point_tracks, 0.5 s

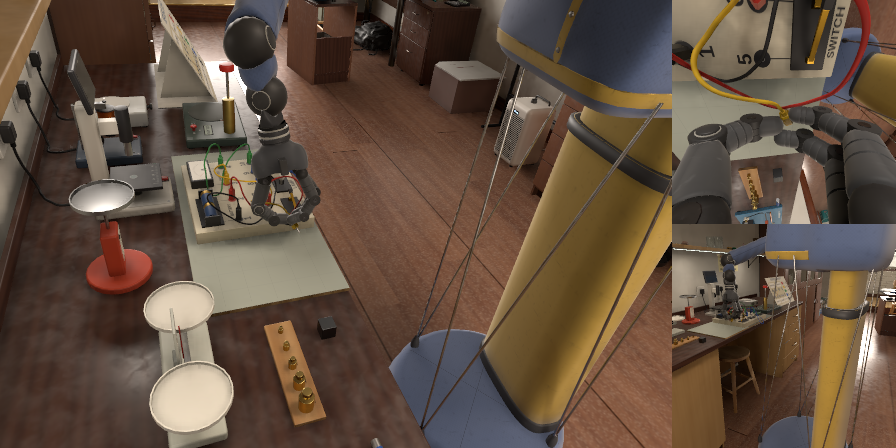R -93 -5 1011, 13 88 45, 95 -25 20, 0, tips 0 -12 159, 15 14 162, -15 -1 157. Base. Camera 1431, 9 -80 -59
0: (280.0, 167.3, 0.956)
1: (286.0, 221.8, 1.009)
2: (295.2, 219.4, 1.013)
3: (0.000, -0.012, 0.159)
4: (0.015, 0.014, 0.162)
5: (-0.015, -0.001, 0.157)
base: (0.000, 0.000, 0.000)

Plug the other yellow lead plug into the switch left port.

0: (285.1, 159.0, 0.948)
1: (285.7, 214.7, 0.999)
2: (295.1, 213.0, 1.005)
3: (0.000, 0.003, 0.148)
4: (0.015, -0.003, 0.152)
5: (-0.015, -0.008, 0.152)
